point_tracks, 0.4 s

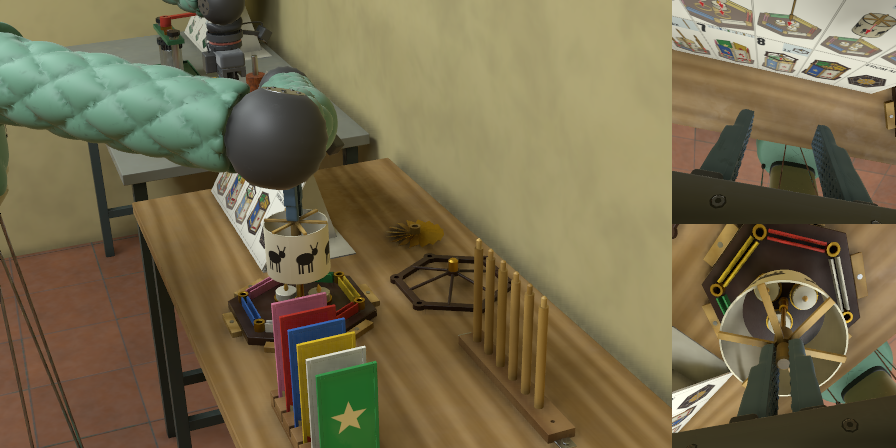R -71 -22 1736, 5 90 43, -26 43 -87, 10. L -207 -231 2021, 4 90 43, 33 39 -86, 50. Base. Camera 920, -4 -90 -43
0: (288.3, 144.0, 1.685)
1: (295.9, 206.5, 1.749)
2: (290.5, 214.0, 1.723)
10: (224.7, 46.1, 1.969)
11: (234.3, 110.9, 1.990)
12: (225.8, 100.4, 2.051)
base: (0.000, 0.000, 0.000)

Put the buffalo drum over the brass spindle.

0: (288.9, 150.3, 1.689)
1: (295.6, 213.7, 1.749)
2: (292.1, 218.7, 1.732)
10: (224.6, 46.1, 1.970)
11: (234.2, 110.9, 1.991)
12: (225.7, 100.4, 2.051)
